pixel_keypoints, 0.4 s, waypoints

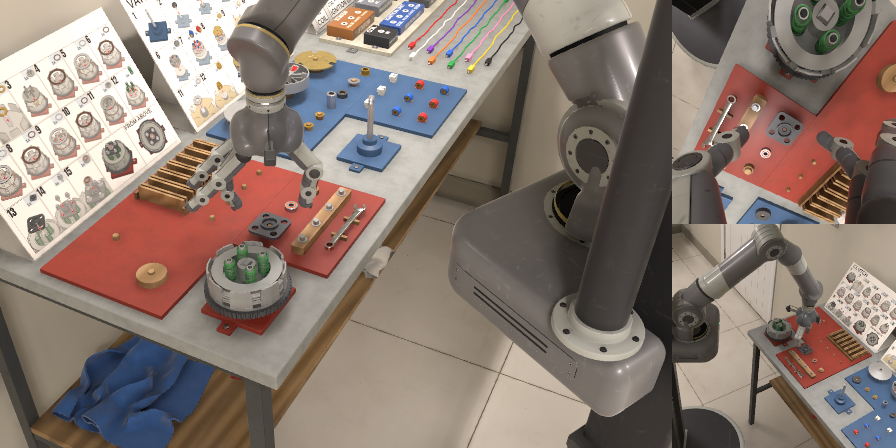R -110 -44 1292, -2 78 62, -100 3 -7, 92, tips 0 -59 176, 30 123 158, 0 55 178, -30 125 156. Base. Camera 862, 1 -79 -61

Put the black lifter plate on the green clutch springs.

R431369507462463503403460510t500504500i500501498m500493500r500500501 B500500500
